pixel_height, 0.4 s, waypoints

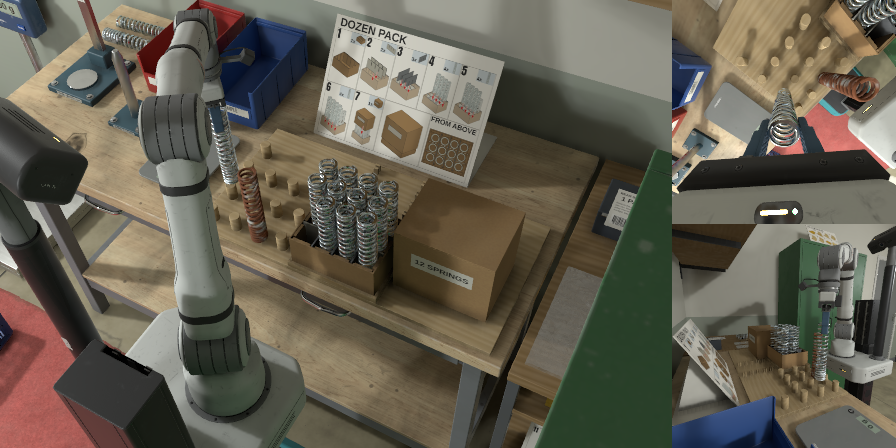R -299 1038 1161, 0 100 0, 27 0 -96, 40. Base. Camera 1300, -4 77 64, 100 5 0

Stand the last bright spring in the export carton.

R244117307502500496492
